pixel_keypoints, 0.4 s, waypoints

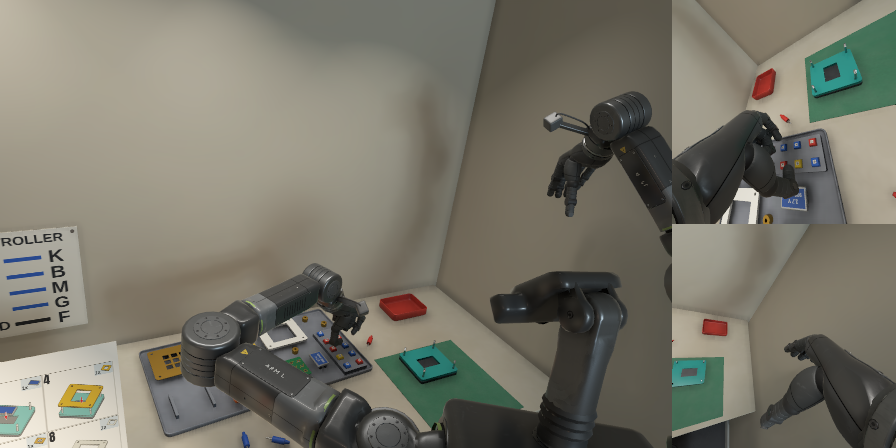R 465 -48 1008, -10 91 40, 14 -38 91, 96, tips 15 -12 123, 21 106 124, 4 106 125, -13 107 122, -28 104 102. L 25 284 1199, -10 92 39, -62 25 -74, 25, tips 16 -18 108, 17 -73 107, 6 -43 73, -10 -40 66, -21 -39 59. Base. Camera 1599, 10 -91 -39

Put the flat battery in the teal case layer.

R740379500731479500715450500 L490623497478688504491682492t501499498i500498500m500500500r499500501l500500500 B500500500
